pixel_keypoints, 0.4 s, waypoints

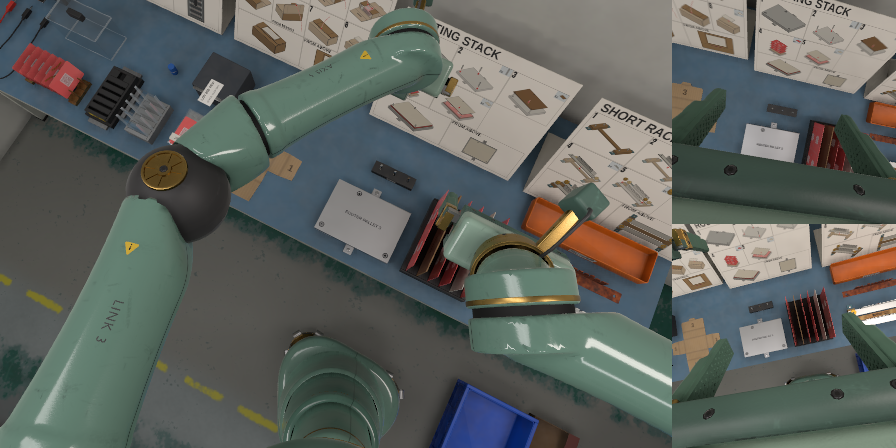R 191 2 505, 26 -31 92, 88 46 -9, 110. L 120 -242 676, 20 -24 95, 89 45 -8, 110. Base. Camera 1101, 0 -20 -98

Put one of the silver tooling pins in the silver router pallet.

R634572733590491684672553688 L560316668 B500500500
